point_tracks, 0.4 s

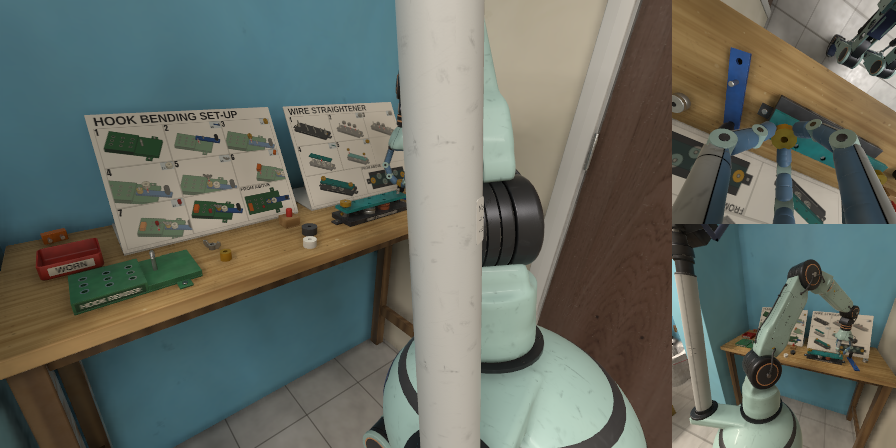R 186 -122 975, -2 91 42, -81 23 -54, 23, tips 0 -19 146, 17 10 146, -17 10 146. Base. Camera 364, 2 -91 -41
0: (405.6, 136.4, 0.925)
1: (406.5, 178.3, 0.987)
2: (395.7, 180.9, 0.964)
3: (0.000, -0.019, 0.146)
4: (0.017, 0.010, 0.146)
5: (-0.017, 0.010, 0.146)
base: (0.000, 0.000, 0.000)

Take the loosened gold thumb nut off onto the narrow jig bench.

0: (418.4, 142.6, 0.869)
1: (418.5, 188.5, 0.918)
2: (407.7, 187.6, 0.922)
3: (0.000, -0.003, 0.139)
4: (-0.001, -0.001, 0.135)
5: (0.002, -0.002, 0.134)
